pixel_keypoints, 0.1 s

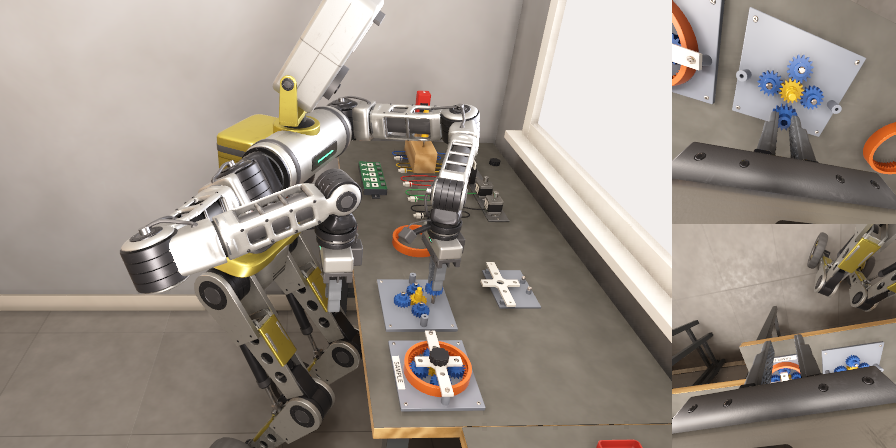R -6 130 981, -4 86 51, -11 -51 85, 30. L 212 123 1196, -4 86 51, -16 -50 85, 16. Base. Camera 773, 4 -86 -51

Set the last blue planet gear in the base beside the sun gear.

L606514502597580496600588508 B500500500
